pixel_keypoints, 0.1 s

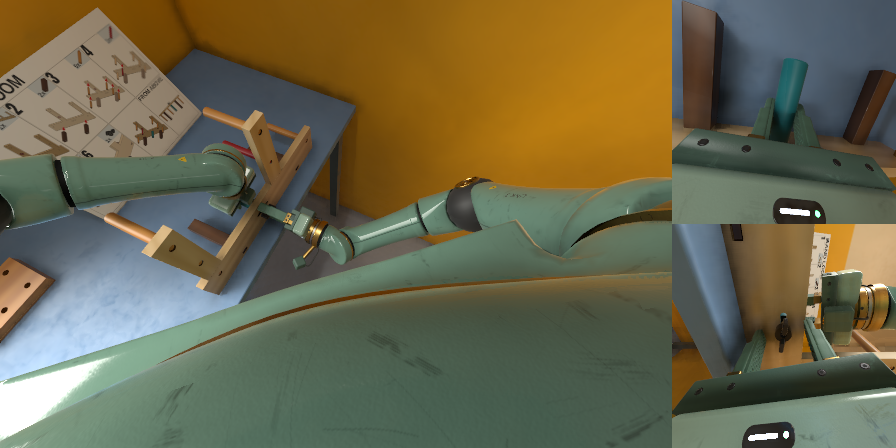R -169 -32 634, -91 -39 15, -8 -20 -98, 54. L -246 -64 653, -20 15 97, 42 -88 22, 26. Base. Camera 632, 2 -39 -92

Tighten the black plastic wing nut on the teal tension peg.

R474508499439475496424485503 L395441499408452498401471501 B500500500
